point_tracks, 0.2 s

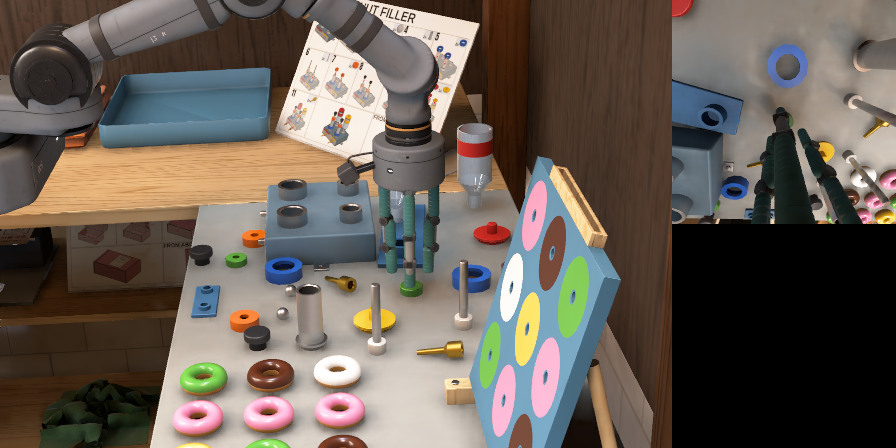R 107 63 1617, 4 91 41, 83 20 -52, 45. Camera 764, -4 -91 -41
0: (408.1, 190.1, 1.568)
1: (389.7, 262.0, 1.634)
2: (428.6, 271.8, 1.600)

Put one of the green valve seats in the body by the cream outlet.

0: (408.9, 202.5, 1.576)
1: (390.7, 273.6, 1.642)
2: (429.5, 283.5, 1.608)
